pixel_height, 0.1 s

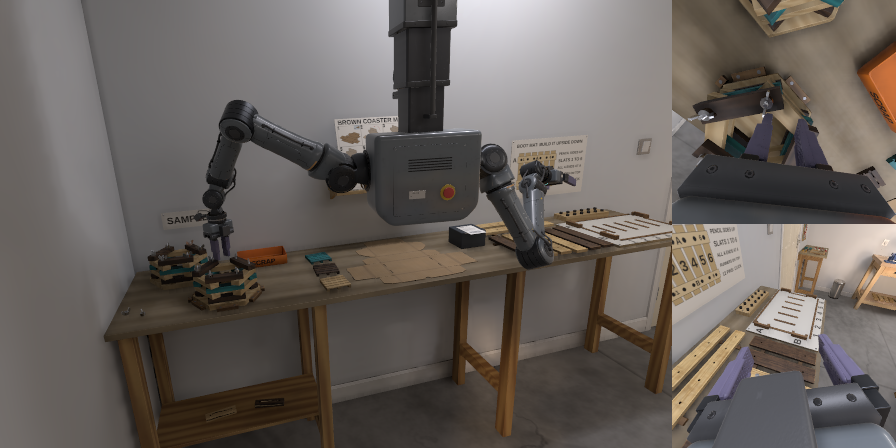R 898 343 1635, 79 36 49, 59 -25 -77, 94. L -433 490 1369, 0 100 0, 60 0 80, 33. Base. Camera 620, -1 28 96, 100 5 0

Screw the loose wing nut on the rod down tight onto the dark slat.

R559183276 L215255130500497500501 B500500500
